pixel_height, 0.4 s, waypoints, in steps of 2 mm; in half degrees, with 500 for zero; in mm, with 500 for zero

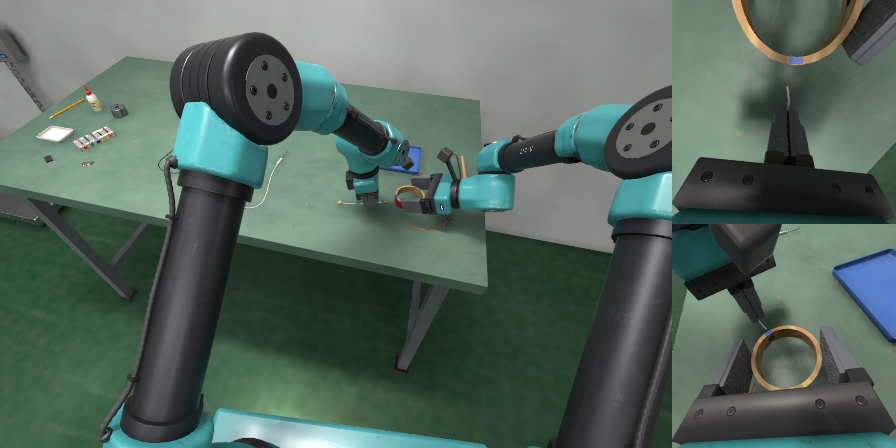R 192 594 597, -83 39 39, 43 0 90, 74. L 89 616 595, 21 98 -1, -7 0 -100, 0. Camera 1497, 0 77 64, 100 0 0

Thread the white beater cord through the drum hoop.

R411193451500500500494 L373199443498501471499
